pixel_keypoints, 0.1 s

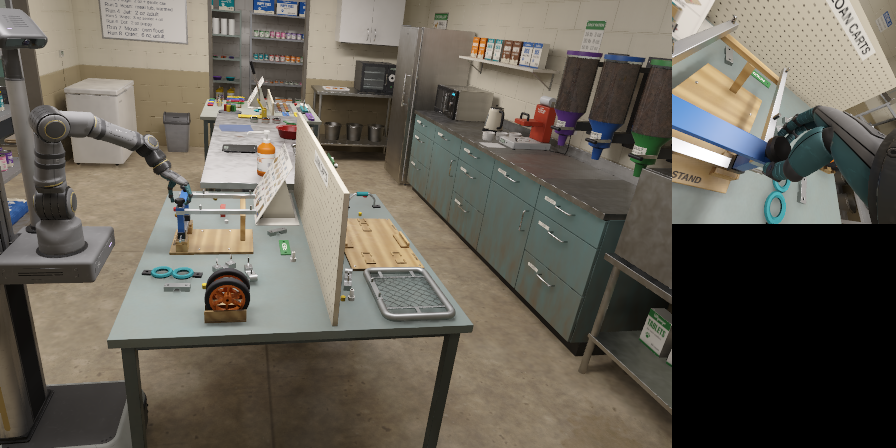R -556 -84 1715, -8 93 37, 99 13 -9, 39, tips 12 13 104, 18 65 105, 4 66 105. Base. Camera 831, 8 -92 -38

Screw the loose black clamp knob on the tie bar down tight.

R342415500337464492351462508t500500500i500500500m500500500 B500500500
